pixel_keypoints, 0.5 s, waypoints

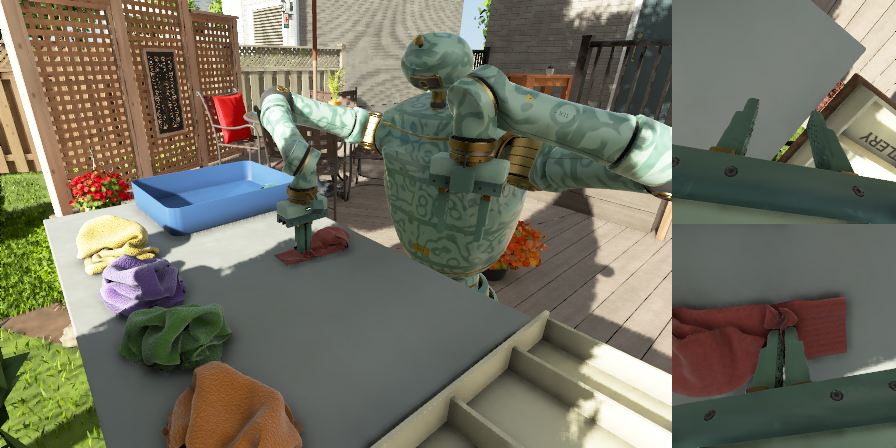R -77 56 923, -1 92 40, -77 25 -58, 5. L 206 9 646, -1 92 39, 86 21 -47, 50. Base. Camera 1232, 1 -92 -39

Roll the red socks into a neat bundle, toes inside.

R465461496468531493463534498 L632401500 B500500500
